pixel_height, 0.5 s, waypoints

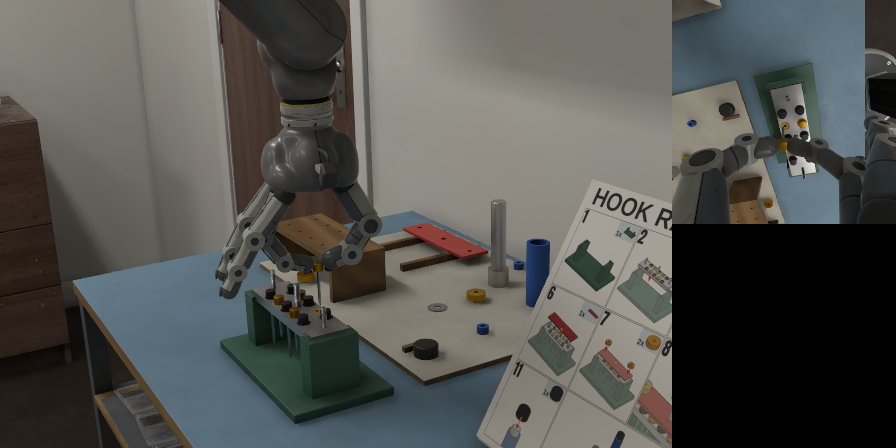R -43 398 1068, 1 100 0, -98 0 -21, 9, tips 0 -19 157, 30 109 169, 0 14 160, -30 108 169. Base. Camera 540, -2 31 95, 100 5 0

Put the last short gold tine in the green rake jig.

R314275132499500501491t500502499i500500500m500498499r500500500 B500500500
